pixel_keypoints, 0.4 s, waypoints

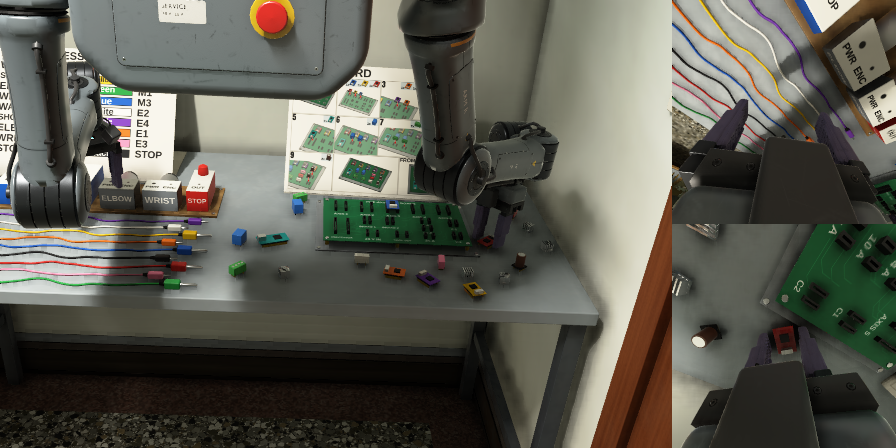R 313 26 1426, -12 90 41, -68 -37 63, 40. L -473 -72 1345, -5 88 47, 76 -27 59, 94. Base. Camera 696, 5 -88 -47

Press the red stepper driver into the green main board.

R663436501657523506643512496 L249356500 B500500500
